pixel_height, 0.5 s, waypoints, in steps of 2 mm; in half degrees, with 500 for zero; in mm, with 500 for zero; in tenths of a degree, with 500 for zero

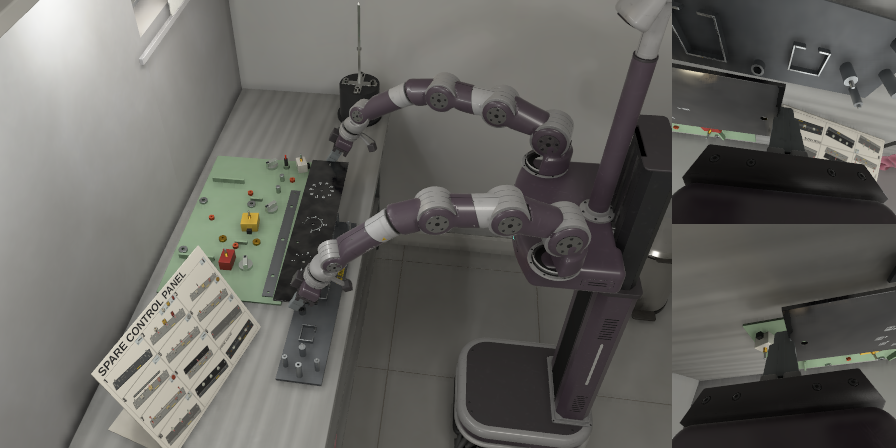R -59 1380 1741, -45 89 9, -16 2 -99, 0. L -152 1380 1137, -47 88 6, -15 -1 -99, 0. Base. Camera 2309, -2 69 72, 100 3 0

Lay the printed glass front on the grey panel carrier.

R330160465498499500500 L294301466501501500500 B499505500
